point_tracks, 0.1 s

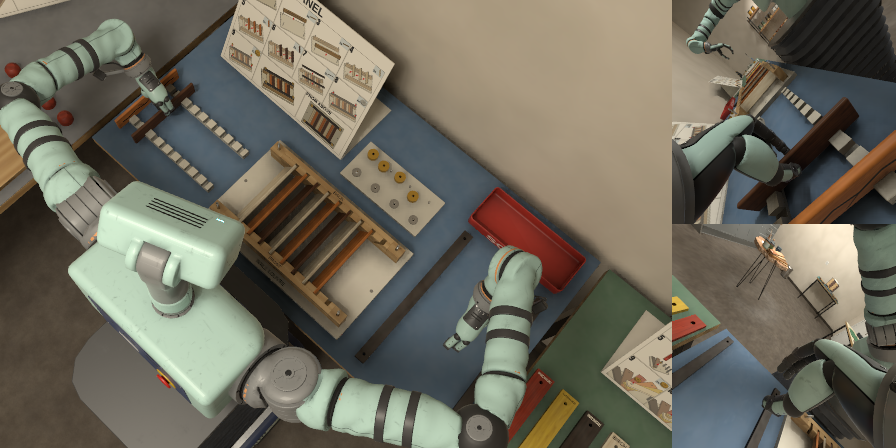R 244 213 1269, -5 32 95, -67 70 -27, 35, tips 13 15 104, 18 63 105, 3 63 106. L -421 -278 1596, 1 37 93, -75 -61 25, 6, tips 12 -26 105, 13 -52 105, 5 -37 62. Base. Camera 2305, 5 -32 -95
0: (477.4, 322.3, 1.155)
1: (470.0, 322.5, 1.277)
2: (452.6, 343.6, 1.262)
3: (0.013, 0.015, 0.104)
4: (0.018, 0.063, 0.105)
5: (0.003, 0.063, 0.106)
10: (148.0, 80.5, 1.485)
11: (158.1, 105.7, 1.600)
12: (165.3, 111.7, 1.593)
13: (0.012, -0.026, 0.105)
14: (0.013, -0.052, 0.105)
15: (0.005, -0.037, 0.062)
base: (0.000, 0.000, 0.000)

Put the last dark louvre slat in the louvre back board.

0: (477.5, 322.5, 1.155)
1: (470.1, 322.5, 1.277)
2: (452.5, 343.8, 1.262)
3: (0.012, 0.015, 0.104)
5: (0.003, 0.064, 0.106)
10: (148.0, 80.5, 1.484)
11: (158.4, 106.0, 1.599)
12: (164.9, 111.3, 1.593)
13: (0.012, -0.030, 0.105)
14: (0.013, -0.050, 0.105)
15: (0.005, -0.036, 0.062)
